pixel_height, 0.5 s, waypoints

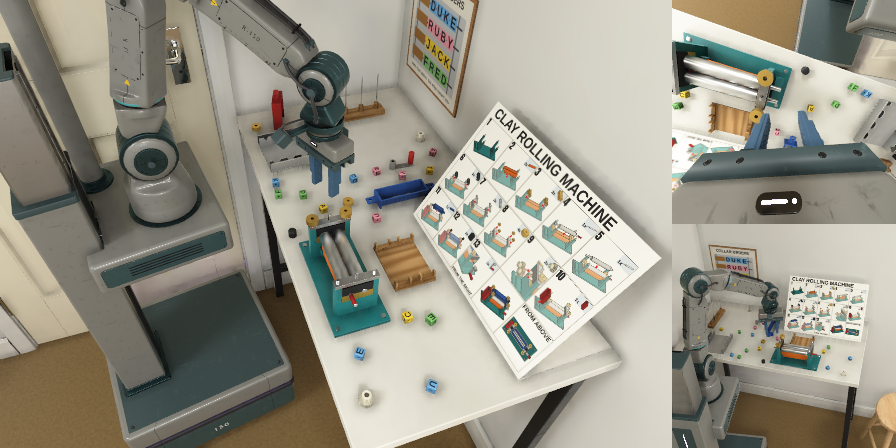R -21 638 731, 0 100 0, -66 0 75, 39. Camera 796, 0 72 70, 100 0 0

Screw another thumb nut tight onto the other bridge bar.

R346175095499420500500
